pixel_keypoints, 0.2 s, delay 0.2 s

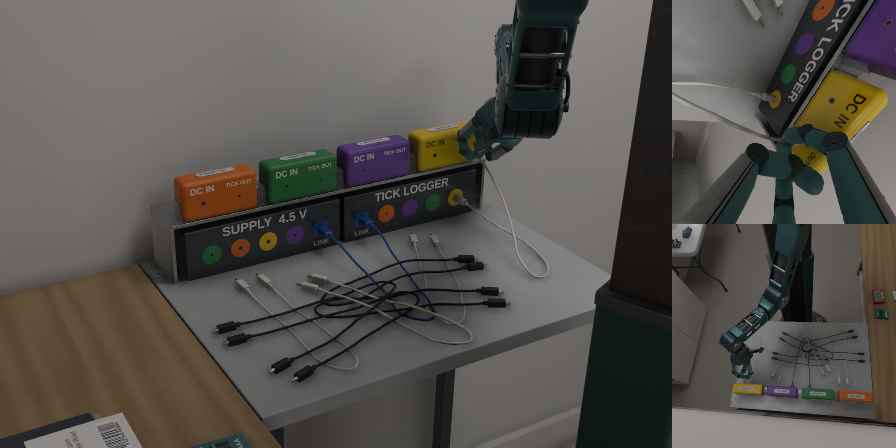R 258 -125 1694, -30 49 82, -36 -85 38, 16, tips 0 30 106, 8 5 149, -8 5 148. Base. Camera 1563, 0 -90 -43

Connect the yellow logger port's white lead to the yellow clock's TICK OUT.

R667341500643411500633383501t500500500i481489486m519489487 B500500500
